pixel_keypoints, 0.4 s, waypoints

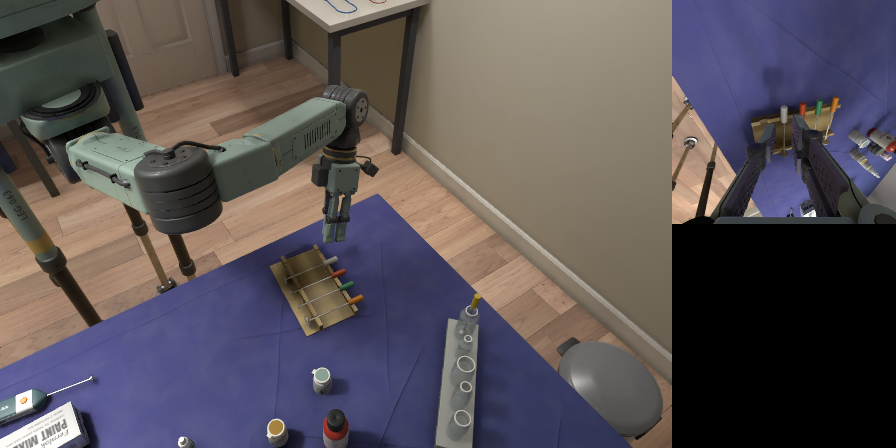R -9 13 959, -10 91 39, 43 40 -81, 20. Base. Camera 802, 0 -67 -74

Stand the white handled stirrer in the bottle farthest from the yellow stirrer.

R500425501490504501499516501 B500500500
